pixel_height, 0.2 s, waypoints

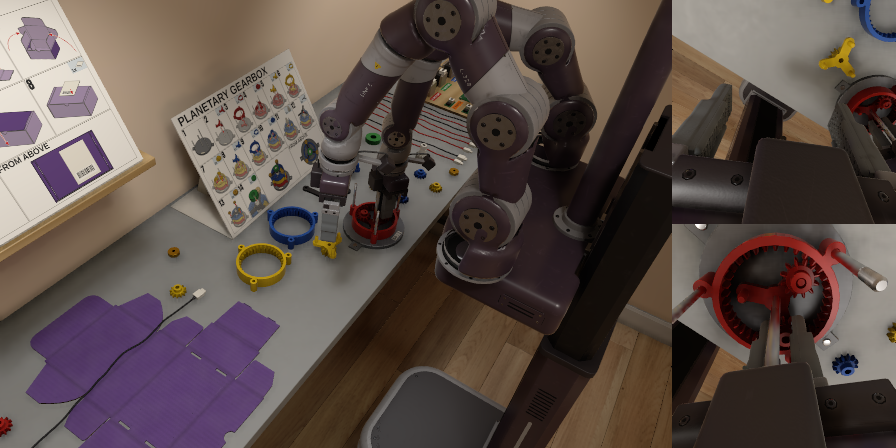R 181 900 1046, 1 100 0, -38 0 92, 16. L 50 750 842, 0 100 0, 15 0 99, 94. Base. Camera 948, 5 67 74, 100 -7 0

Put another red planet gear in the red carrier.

R383211044500495499493 L332216198 B501500500
